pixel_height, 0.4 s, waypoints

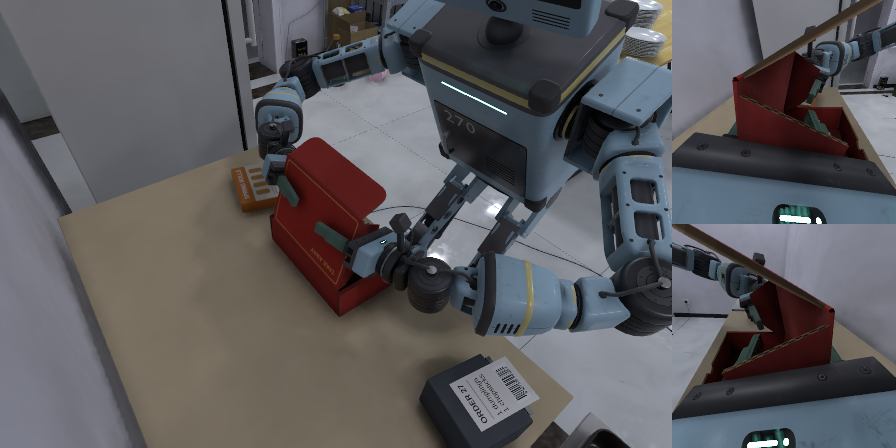R -35 522 603, 44 3 -90, -84 -33 -42, 60. L 14 524 534, -74 3 67, 64 34 69, 60. Base. Camera 684, 2 70 72, 100 -3 0

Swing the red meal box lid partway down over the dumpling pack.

R319203141483498524498 L341225140483501522498
